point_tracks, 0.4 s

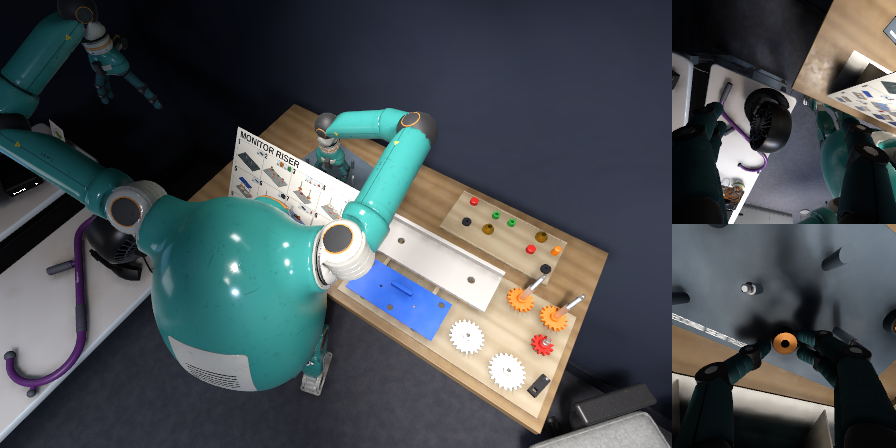R -10 -155 1284, 6 52 85, 97 18 -18, 28, tips 0 -23 145, 12 22 147, -12 22 146. L -536 -325 1007, 3 54 84, 97 19 -16, 126, tips 0 75 145, 12 -74 147, -12 -74 147. Base. Camera 1876, -3 -54 -84
0: (329.3, 152.2, 1.182)
1: (325.1, 175.3, 1.288)
2: (339.0, 177.6, 1.280)
3: (0.000, -0.023, 0.145)
4: (0.012, 0.022, 0.147)
5: (-0.012, 0.022, 0.146)
10: (105.8, 57.4, 0.907)
11: (155.1, 102.7, 0.996)
12: (105.8, 95.1, 1.019)
13: (0.000, 0.075, 0.145)
14: (0.012, -0.074, 0.147)
15: (-0.012, -0.074, 0.147)
base: (0.000, 0.000, 0.000)

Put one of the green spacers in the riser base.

0: (331.5, 152.9, 1.143)
1: (328.2, 176.7, 1.250)
2: (340.1, 179.0, 1.242)
3: (0.000, -0.021, 0.144)
4: (0.012, 0.019, 0.146)
5: (-0.012, 0.021, 0.146)
